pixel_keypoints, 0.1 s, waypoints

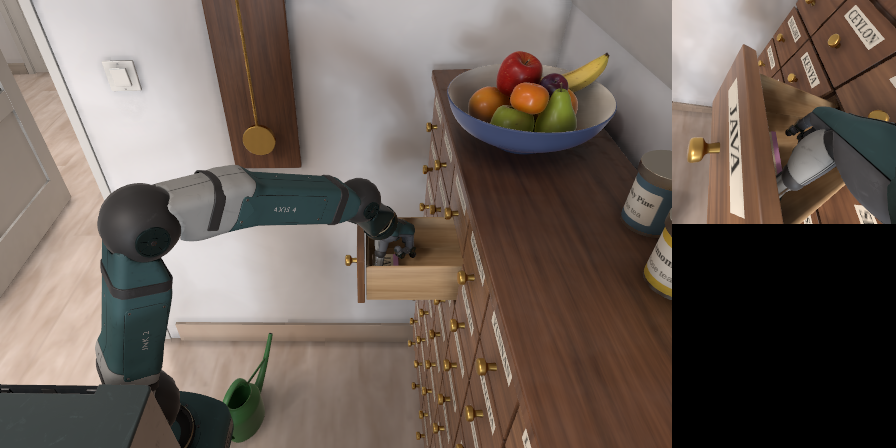R 123 83 1008, 5 84 54, 74 -40 55, 67, tips 15 -9 124, 15 103 125, 6 44 74. Camera 752, -4 -77 -64

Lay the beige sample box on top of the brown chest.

R557492510543577512570551508t500500500i500499500m500500500
